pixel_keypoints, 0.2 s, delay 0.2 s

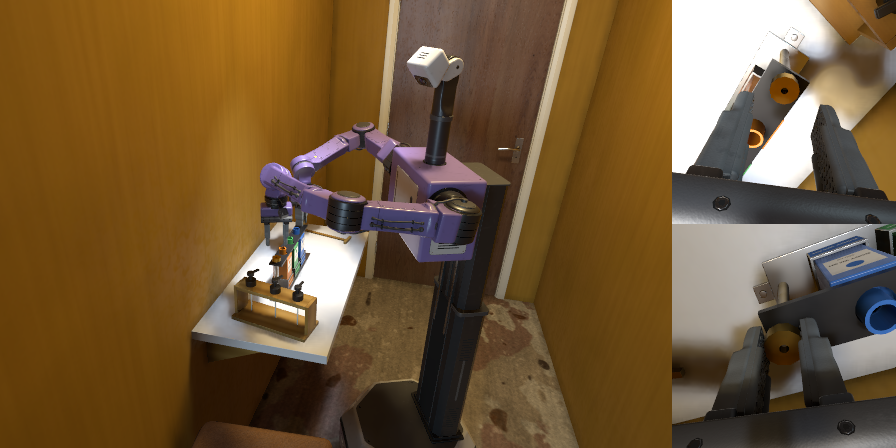R -131 -11 1726, -5 91 42, -34 38 -86, 25. L -187 52 1440, -4 91 42, -98 3 -17, 44. Base. Camera 879, 5 -90 -43

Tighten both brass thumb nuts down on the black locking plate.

R465451500466493494463496507 L440471502430524502450523502 B500500500
